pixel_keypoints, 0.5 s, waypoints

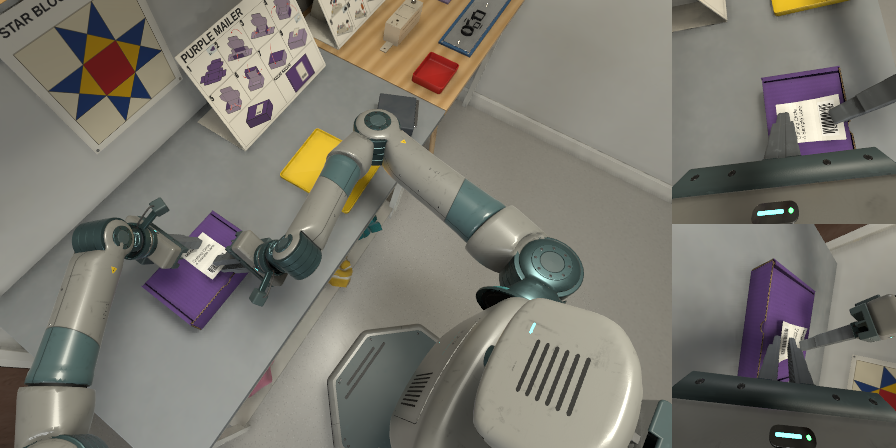R -258 91 839, -73 13 67, -57 -66 -49, 14. L -336 45 873, 22 7 97, 82 52 -22, 0. Base. Camera 911, 1 -41 -91

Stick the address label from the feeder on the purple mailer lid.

R427562477 L326526506364532504356524506 B500500500
